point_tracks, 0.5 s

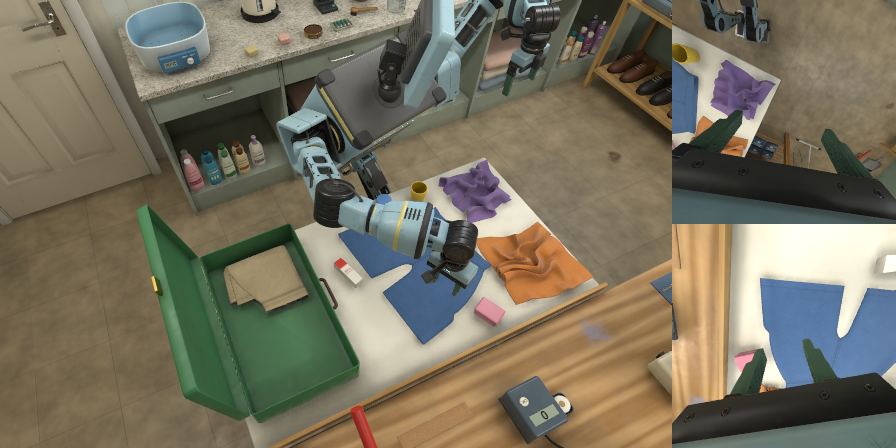R 285 157 1199, 3 58 82, -77 -51 39, 51. L 562 -431 1410, 3 58 81, 79 -51 34, 110. Base. Camera 1240, -3 -58 -81
0: (452.7, 259.7, 1.101)
1: (456.4, 291.1, 1.185)
2: (432.9, 275.7, 1.213)
10: (530.7, 47.3, 1.313)
11: (532.0, 73.7, 1.432)
12: (504.2, 91.1, 1.388)
base: (0.000, 0.000, 0.000)

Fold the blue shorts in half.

0: (446.1, 296.0, 1.102)
1: (447.0, 326.8, 1.183)
2: (430.5, 307.1, 1.216)
10: (530.7, 47.3, 1.313)
11: (531.9, 73.7, 1.432)
12: (504.2, 91.0, 1.388)
